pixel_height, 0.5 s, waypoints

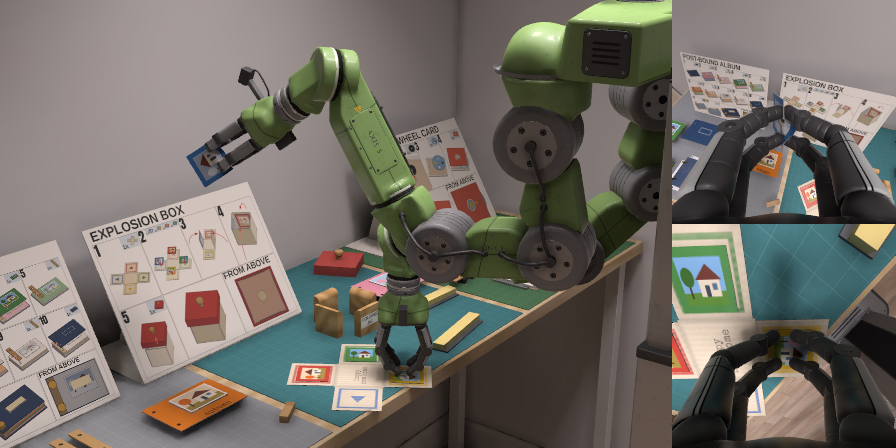R 112 814 1611, 0 100 0, 100 0 -7, 10, tips 18 -11 145, 18 14 145, -18 13 145, -18 -10 145. L -194 394 1545, -74 57 35, 43 0 90, 0, tips 18 5 146, 18 -7 146, -18 -7 146, -18 5 146. Base. Camera 833, 0 32 95, 100 1 0

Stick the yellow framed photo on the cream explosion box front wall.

R406370015500500500490t500505498i500490497m500490497r500508497 L220154439t500488494i501518490m501516492r501482491 B500500500
